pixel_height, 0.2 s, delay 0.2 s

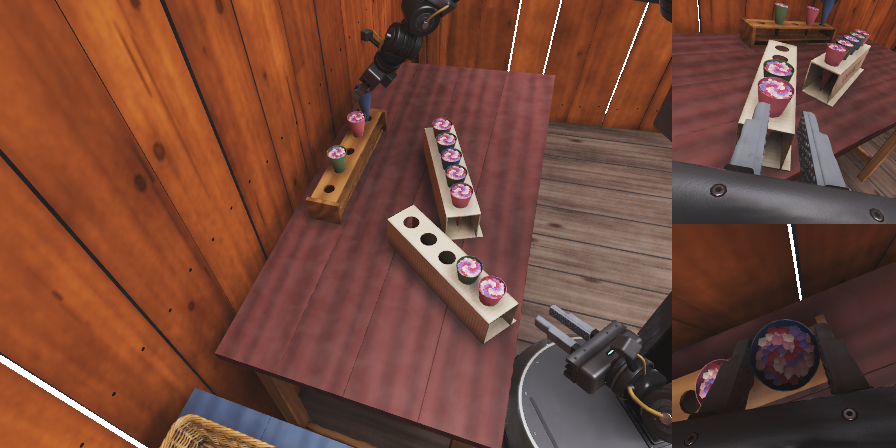R -17 730 1116, -53 79 32, 52 0 86, 50. L 274 730 380, -52 21 83, 85 2 53, 24. Base. Camera 899, -9 75 65, 99 12 0

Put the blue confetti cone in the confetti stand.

R362066258500487499498 L549318170500500500500 B500500500
